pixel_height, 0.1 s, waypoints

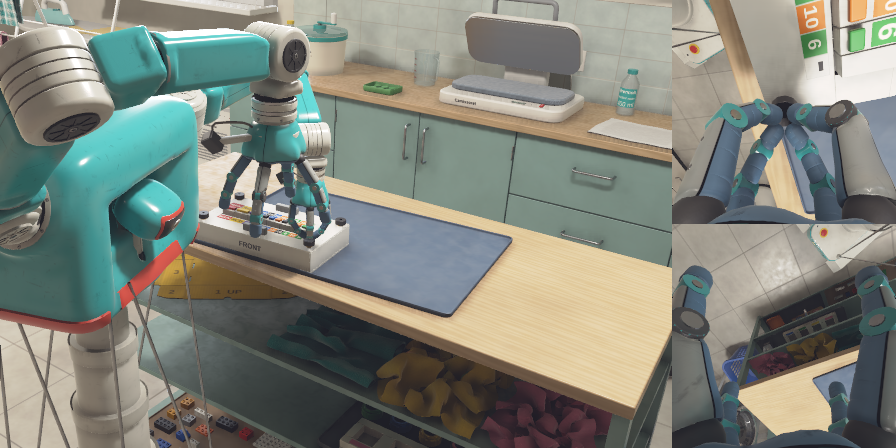R -72 389 924, 0 100 0, 25 0 97, 126, tips 0 -73 123, 72 0 123, 0 72 123, -72 0 123. L -34 662 1438, 0 100 0, -6 0 100, 9, tips 0 13 121, 11 0 121, 0 -9 120, -11 0 121. Base. Camera 756, 1 40 91, 100 -4 0

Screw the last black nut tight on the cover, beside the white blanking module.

R273207367 L309233093500501500533t500515502i517500502m500482502r483500502 B500500500
